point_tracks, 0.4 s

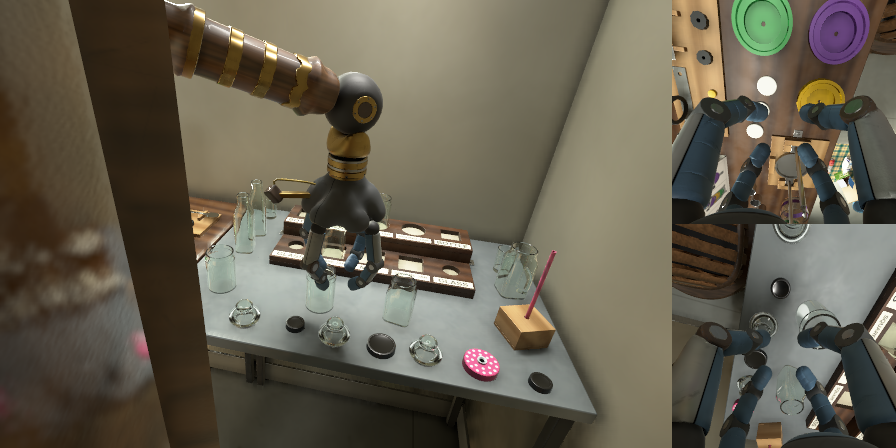R 2 82 642, -8 88 47, 63 -33 71, 53, tips 0 -36 179, 36 0 178, 0 37 179, -36 0 179. L -520 -78 762, -7 88 46, 65 40 -65, 59, tips 0 39 179, 40 0 179, 0 -39 179, -39 0 179. Base. Camera 493, 7 -88 -47
0: (342.0, 208.4, 0.586)
1: (322.5, 279.3, 0.616)
2: (348.8, 261.8, 0.668)
3: (0.000, -0.036, 0.179)
4: (0.036, 0.000, 0.178)
5: (0.000, 0.037, 0.179)
6: (-0.036, 0.000, 0.179)
10: (68.2, 127.2, 0.706)
11: (87.6, 192.0, 0.736)
12: (79.5, 179.4, 0.787)
13: (0.000, 0.039, 0.179)
14: (0.040, 0.000, 0.179)
15: (0.000, -0.039, 0.179)
16: (-0.039, 0.000, 0.179)
base: (0.000, 0.000, 0.000)

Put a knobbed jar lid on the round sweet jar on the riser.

0: (340.3, 247.0, 0.578)
1: (321.4, 317.8, 0.606)
2: (346.3, 296.2, 0.660)
10: (68.4, 127.3, 0.706)
11: (87.8, 192.1, 0.737)
12: (79.7, 179.5, 0.788)
15: (0.000, -0.040, 0.179)
16: (-0.040, 0.000, 0.179)
